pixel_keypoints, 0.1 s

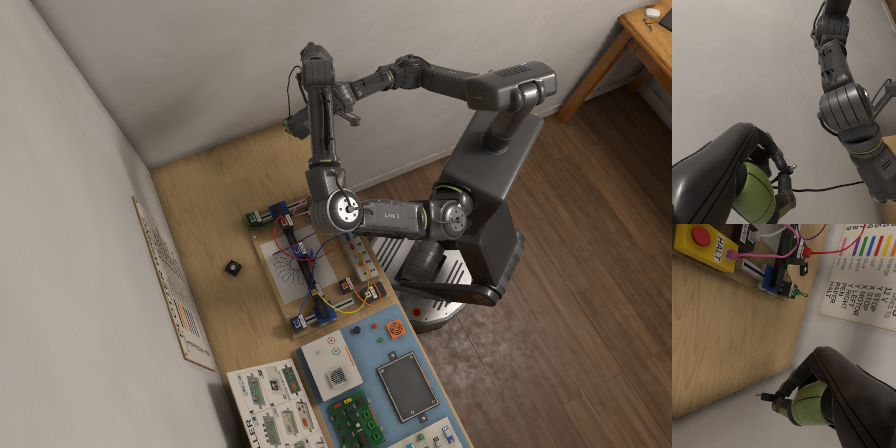R -139 -310 1444, -58 -28 76, -50 86 -6, 0, tips 15 41 125, 16 53 126, 6 44 68, -10 41 61, -22 40 55. L -78 -384 1199, -53 3 85, -51 79 -34, 0, tips 17 -36 107, 19 -56 108, 7 -44 65, -10 -42 57, -22 -41 52. Base. Camera 1424, 3 -38 -92

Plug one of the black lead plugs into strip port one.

R475357500t500506498i501493498m500500500r500500500l500500500 L493254500466282499472271501t500497499i501505497m500500501r500500500l501500500 B500500500
